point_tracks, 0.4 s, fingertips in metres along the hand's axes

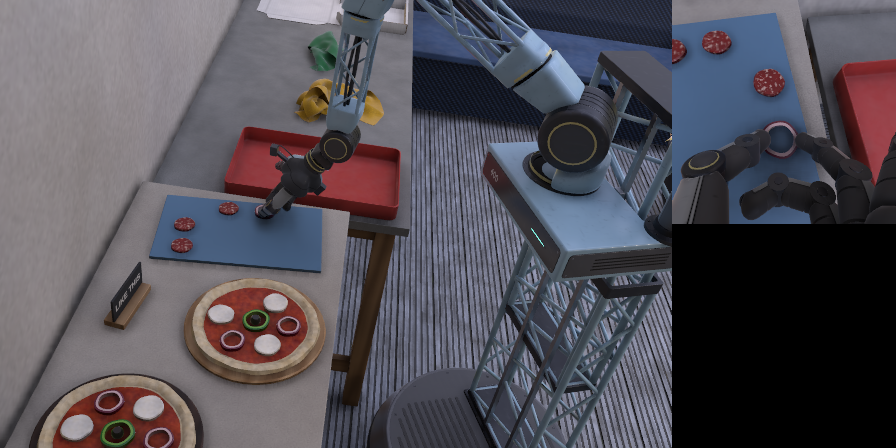R -167 -52 1836, -64 51 58, 24 -58 78, 30, tips 0 -29 176, 30 128 154, 0 24 179, -30 -25 119. Camera 1162, 12 -77 -62
0: (297.6, 176.4, 1.767)
1: (265.3, 207.9, 1.817)
2: (271.6, 196.8, 1.856)
3 thumb: (0.000, -0.029, 0.176)
4 index: (0.030, 0.128, 0.154)
5 middle: (0.000, 0.024, 0.179)
6 ring: (-0.030, -0.025, 0.119)

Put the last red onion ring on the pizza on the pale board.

0: (297.6, 176.4, 1.767)
1: (265.7, 207.2, 1.819)
2: (271.2, 197.5, 1.853)
3 thumb: (0.000, -0.028, 0.176)
4 index: (0.030, 0.129, 0.153)
5 middle: (0.000, 0.018, 0.179)
